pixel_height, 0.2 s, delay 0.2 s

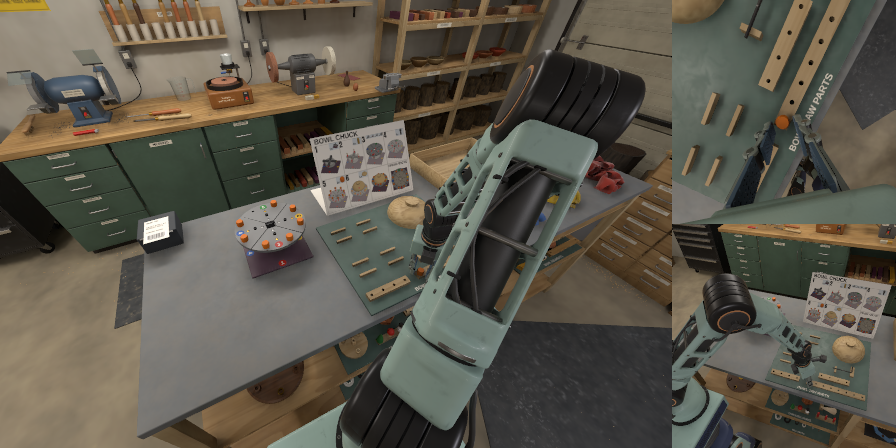R 263 672 509, 7 99 16, 92 0 -40, 34. Base. Camera 716, 0 68 73, 100 0 0

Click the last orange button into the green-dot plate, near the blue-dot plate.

R420270044500500500476 B500500500
